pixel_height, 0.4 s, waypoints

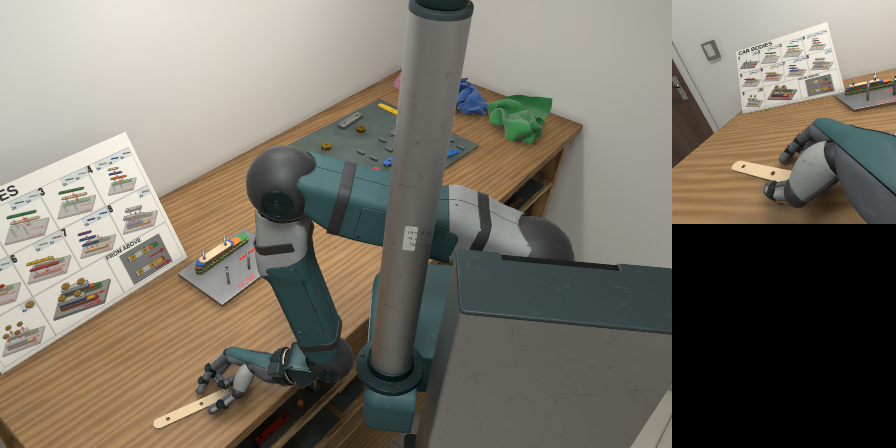R -196 911 614, -68 56 -47, -57 -1 82, 19, tips 16 23 124, 15 70 125, 7 44 72. Base. Camera 924, 2 64 77, 100 -3 0

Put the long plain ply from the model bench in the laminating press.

R203374076500500500501t500500500i500500500m500500502 B500500500
